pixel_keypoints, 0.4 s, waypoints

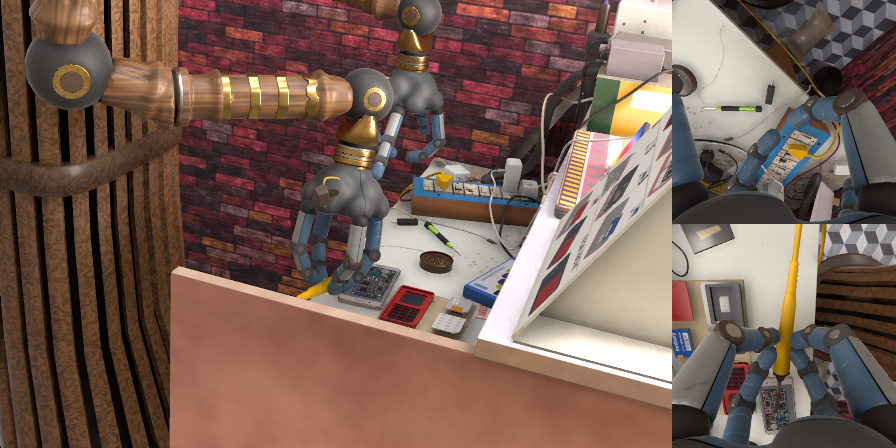R -10 86 1378, -19 96 19, -41 -25 88, 17, tips 0 -19 177, 18 5 176, 4 18 177, -19 -5 176. L 127 -128 1773, -8 91 41, -92 -23 31, 20, tips 0 20 163, 146 0 158, 0 -19 163, -146 0 157. Base. Camera 739, 8 -91 -41

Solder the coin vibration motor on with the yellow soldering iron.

R466509449460626471456616462t502515491i486484492m484484490r512516493 L571312500553398501575405500t500500500i500500500m500500500r500500500 B500500500
